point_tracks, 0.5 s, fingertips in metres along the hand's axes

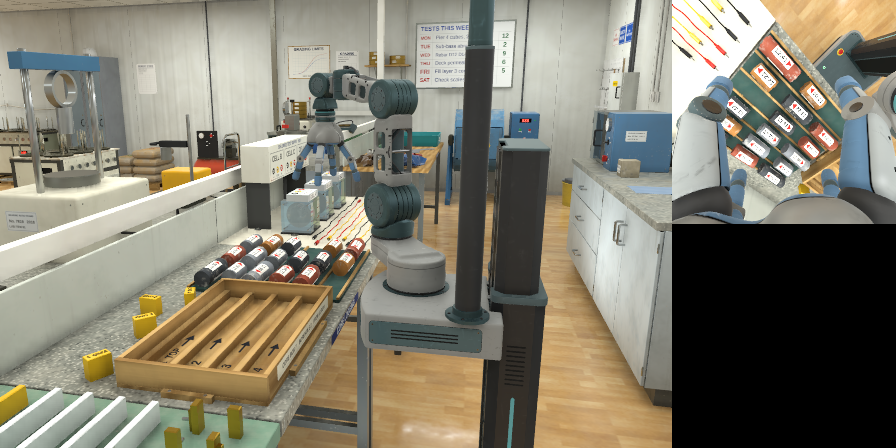R -29 -143 1653, 1 97 24, -23 23 -94, 160, tips 0 -93 158, 93 0 158, 0 93 158, -93 0 158. Base. Camera 537, -1 -97 -24
0: (324.5, 133.9, 1.624)
1: (332.2, 170.2, 1.738)
2: (317.2, 179.6, 1.568)
3 thumb: (0.000, -0.093, 0.158)
4 index: (0.093, 0.000, 0.158)
5 middle: (0.000, 0.093, 0.158)
6 ring: (-0.093, 0.000, 0.158)
base: (0.000, 0.000, 0.000)

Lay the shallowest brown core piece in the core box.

0: (327.0, 140.6, 1.623)
1: (335.5, 177.4, 1.722)
2: (318.9, 185.6, 1.580)
3 thumb: (0.000, -0.074, 0.157)
4 index: (0.075, 0.000, 0.157)
5 middle: (0.000, 0.075, 0.157)
6 ring: (-0.075, 0.000, 0.157)
